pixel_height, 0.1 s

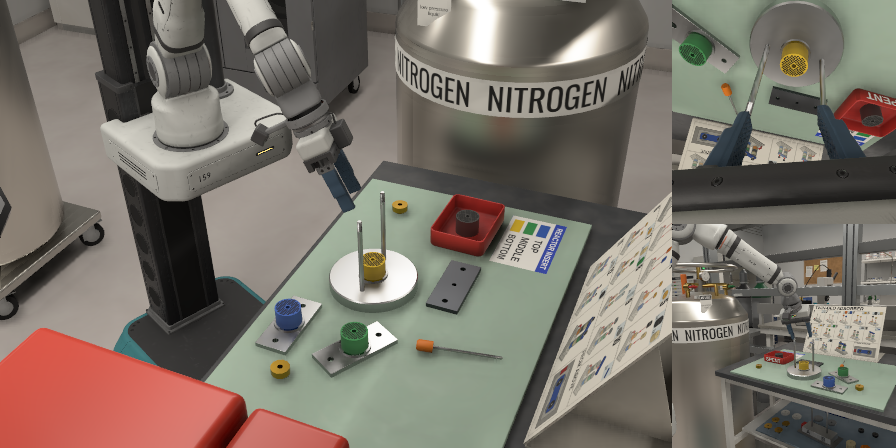R -14 711 1103, 41 89 -19, 14 15 98, 62. Base. Camera 900, -3 57 82, 100 5 0

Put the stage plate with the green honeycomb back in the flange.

R348201189499486512505 B500500500
